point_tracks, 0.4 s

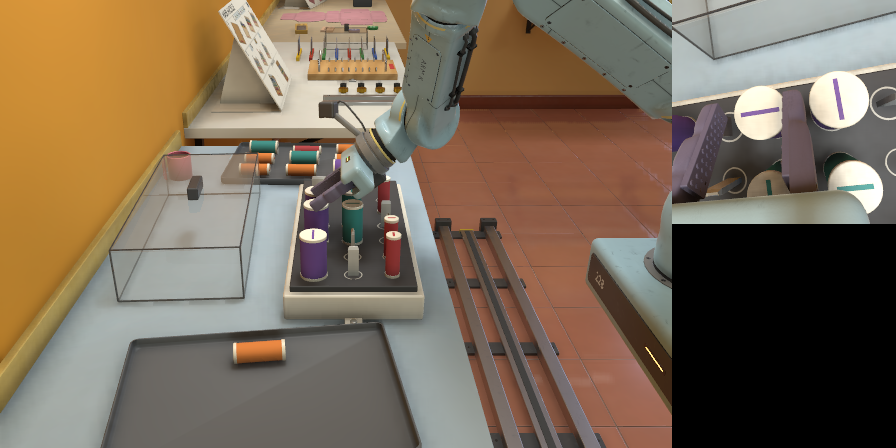R -24 -52 1007, -79 54 28, 1 -44 90, 41. Base. Camera 514, 0 -90 -43
0: (382.9, 144.2, 0.974)
1: (318.5, 197.5, 0.979)
2: (319.6, 181.5, 1.034)
base: (0.000, 0.000, 0.000)

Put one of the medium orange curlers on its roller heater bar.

0: (355.7, 118.0, 0.900)
1: (300.5, 188.3, 0.915)
2: (301.4, 173.7, 0.964)
